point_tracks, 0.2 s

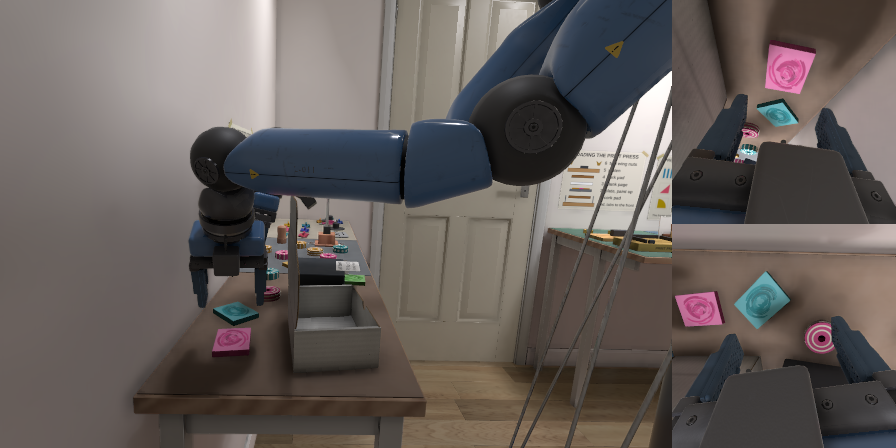R -167 62 724, -22 98 -2, -26 -4 96, 94. L -159 108 555, -12 83 55, -98 -1 -19, 73. Base. Camera 1077, 4 -98 -17
0: (264.6, 195.6, 0.726)
1: (252.4, 258.1, 0.669)
2: (250.0, 251.0, 0.779)
10: (227.2, 229.4, 0.489)
11: (198.8, 294.6, 0.546)
12: (262.0, 292.9, 0.564)
base: (0.000, 0.000, 0.000)

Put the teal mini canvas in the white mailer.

0: (260.6, 202.3, 0.705)
1: (256.0, 268.7, 0.652)
2: (235.3, 257.3, 0.747)
10: (227.1, 229.5, 0.489)
11: (198.7, 294.7, 0.546)
12: (261.9, 292.9, 0.564)
